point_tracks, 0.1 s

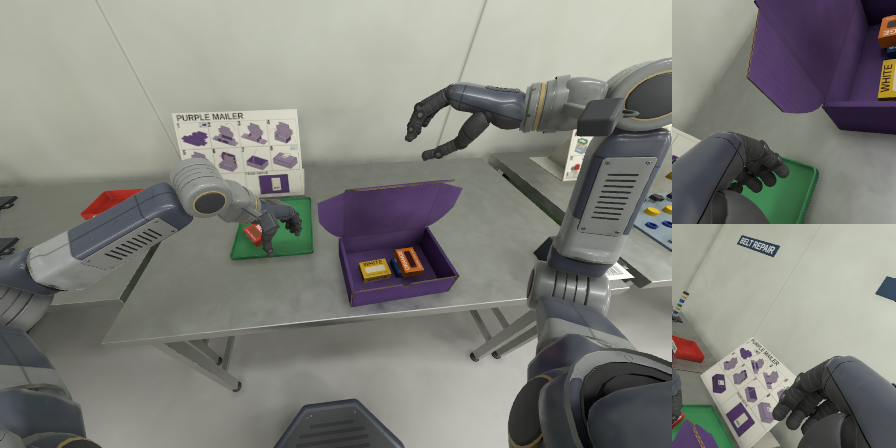R 146 -138 385, -53 40 75, -63 -77 -4, 26, tips 15 26 124, 21 68 125, 4 68 125, -13 69 122, -28 71 109. L -126 40 537, -2 73 68, -56 56 -61, 69, tips 15 -5 125, 21 -89 126, 4 -89 125, -12 -90 122, -27 -92 108. Base. Head -6 45. Camera 1333, 0 -71 -70
0: (494.4, 81.8, 0.295)
1: (428.6, 153.3, 0.386)
2: (411.8, 132.1, 0.384)
3: (0.015, 0.026, 0.124)
4: (0.021, 0.068, 0.125)
5: (0.004, 0.068, 0.125)
6: (-0.013, 0.069, 0.122)
7: (-0.028, 0.071, 0.109)
10: (274.0, 199.7, 0.455)
11: (268.8, 251.7, 0.509)
12: (295.0, 229.1, 0.564)
13: (0.015, -0.005, 0.125)
14: (0.021, -0.089, 0.126)
15: (0.004, -0.089, 0.125)
16: (-0.012, -0.090, 0.122)
17: (-0.027, -0.092, 0.108)
base: (0.000, 0.000, 0.000)
head: (-0.102, 0.779)

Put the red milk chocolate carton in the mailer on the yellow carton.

0: (494.4, 81.9, 0.295)
1: (428.7, 153.3, 0.386)
2: (411.9, 132.2, 0.384)
4: (0.021, 0.067, 0.125)
7: (-0.028, 0.070, 0.109)
10: (255.0, 187.7, 0.482)
11: (251.0, 237.0, 0.541)
12: (280.5, 218.1, 0.590)
13: (0.015, -0.004, 0.125)
14: (0.021, -0.088, 0.126)
16: (-0.012, -0.091, 0.122)
17: (-0.028, -0.092, 0.109)
head: (-0.100, 0.778)
